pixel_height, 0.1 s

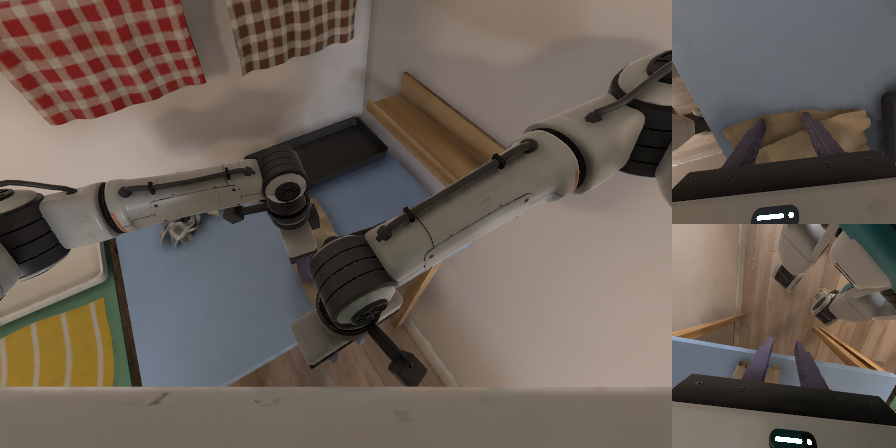R 14 501 107, 0 100 0, -85 0 -53, 40. L -75 559 286, 0 100 0, -36 0 93, 70. Base. Head 0 56. Camera 573, 0 83 56, 100 0 0

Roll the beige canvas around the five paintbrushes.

R344343072 L293263011499500500500 B500500500
